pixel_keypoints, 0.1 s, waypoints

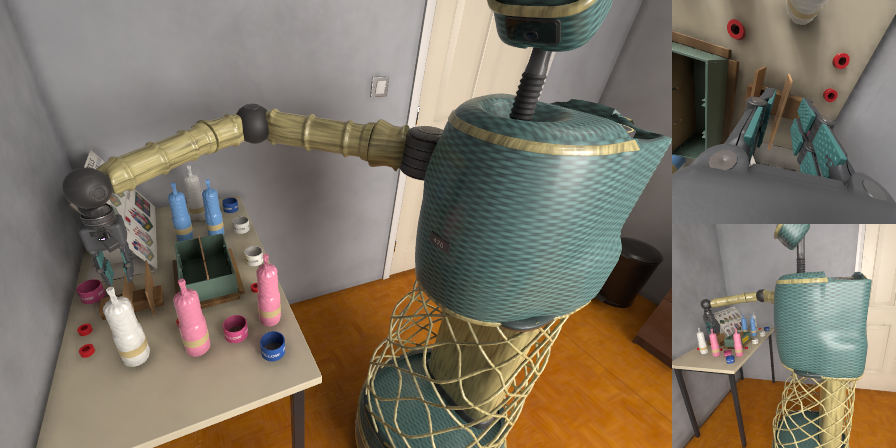R -538 119 859, -5 85 53, -91 18 -38, 32. Base. Camera 737, 5 -84 -54

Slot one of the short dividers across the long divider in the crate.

R270513503 B500500500
